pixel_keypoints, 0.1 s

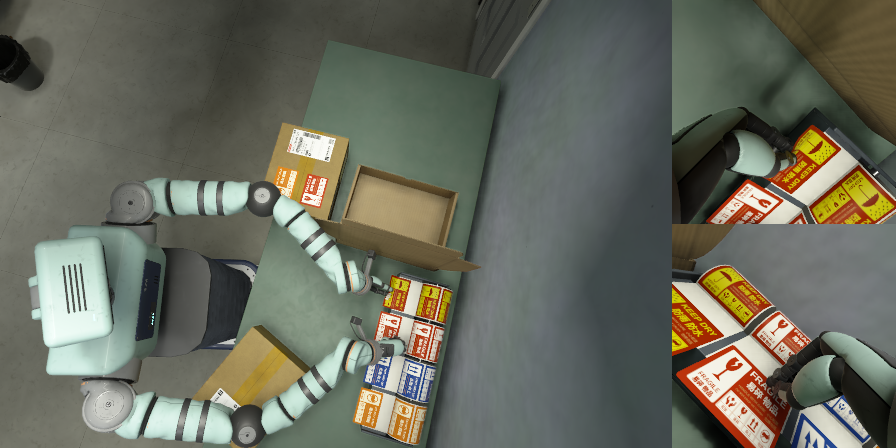R 168 328 1146, 23 6 97, 97 7 -23, 0, tips 11 37 102, 19 39 104, 3 40 102. L 156 188 1163, 90 32 29, 33 -10 -94, 0, tips 13 -42 103, 19 -52 108, 0 -54 108. Base. Camera 1270, -1 -20 -98

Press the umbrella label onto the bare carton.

R553686508553670507560672507t502509497i499494497m500498501 L516578493555596491552596491t504477486i495532485m504519491 B500500500
